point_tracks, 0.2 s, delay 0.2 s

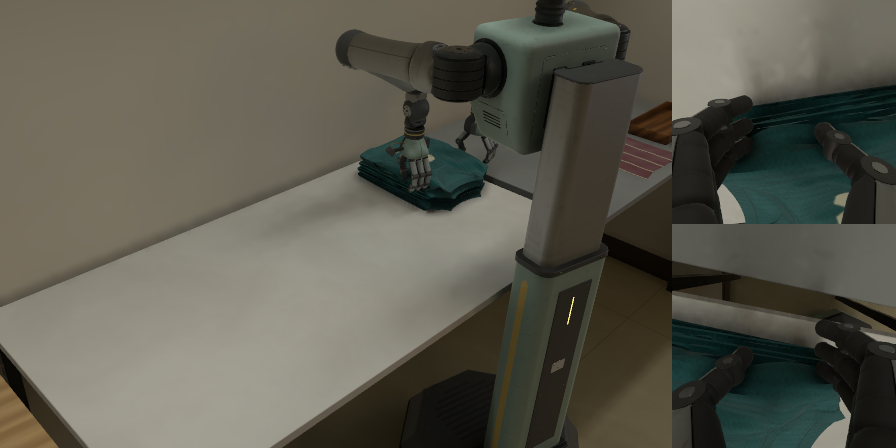R 456 -221 2346, -1 86 52, 86 27 -43, 59, tips 0 -40 145, 23 38 146, 0 37 147, -23 39 146. L 228 -133 2177, -1 86 51, -45 -46 76, 59, tips 0 39 145, 23 -38 147, 0 -38 147, -23 -38 147. Base. Camera 1064, 2 -86 -51
0: (477.8, 121.7, 2.284)
1: (462.3, 152.9, 2.363)
2: (485.2, 158.4, 2.329)
3: (0.000, -0.040, 0.145)
4: (0.023, 0.038, 0.146)
5: (0.000, 0.037, 0.147)
6: (-0.023, 0.039, 0.146)
10: (412.5, 143.2, 2.116)
11: (403.0, 174.0, 2.208)
12: (416.9, 184.8, 2.147)
13: (0.000, 0.039, 0.145)
14: (0.023, -0.038, 0.147)
15: (0.000, -0.038, 0.147)
16: (-0.023, -0.038, 0.147)
base: (0.000, 0.000, 0.000)

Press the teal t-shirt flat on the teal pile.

0: (477.3, 122.3, 2.282)
1: (461.7, 153.4, 2.361)
2: (484.7, 159.1, 2.327)
5: (0.000, 0.038, 0.147)
6: (-0.023, 0.035, 0.147)
10: (412.6, 143.5, 2.117)
11: (403.1, 174.2, 2.209)
12: (417.1, 185.1, 2.148)
13: (0.000, 0.040, 0.146)
14: (0.023, -0.037, 0.147)
15: (0.000, -0.037, 0.147)
